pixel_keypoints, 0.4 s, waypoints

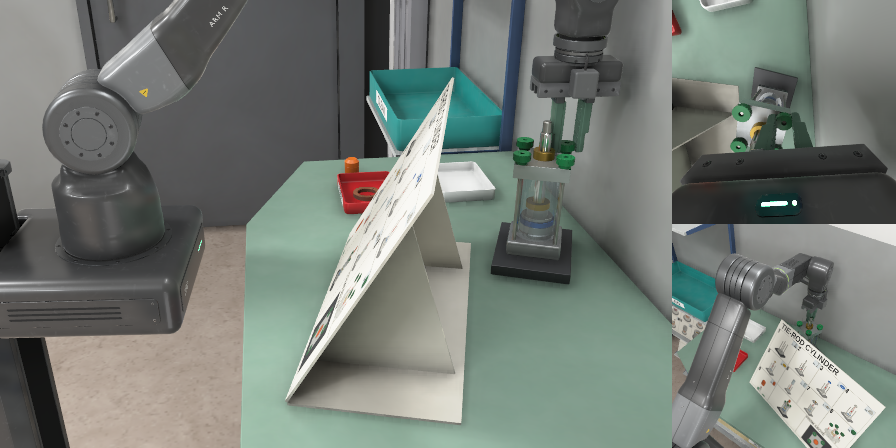R 331 -117 1043, 2 90 44, 100 -2 1, 21. Base. Camera 531, -2 -90 -44

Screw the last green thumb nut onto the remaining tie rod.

R739253500709373512748382488 B500500500
